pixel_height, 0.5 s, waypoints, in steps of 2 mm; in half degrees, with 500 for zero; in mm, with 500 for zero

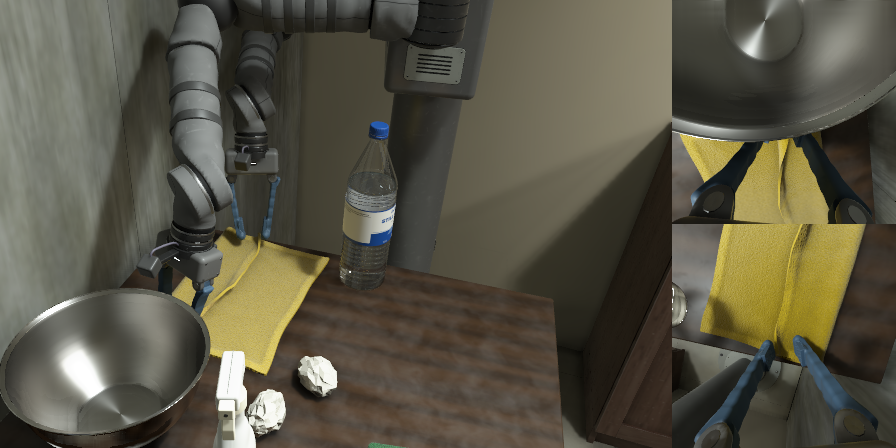R -116 687 1007, 5 96 -29, -99 2 -12, 30. L -208 694 726, -18 97 -14, -80 -7 59, 20. Camera 1464, 4 55 84, 100 -7 0

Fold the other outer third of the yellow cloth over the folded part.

R261232389 L185331385500500500510
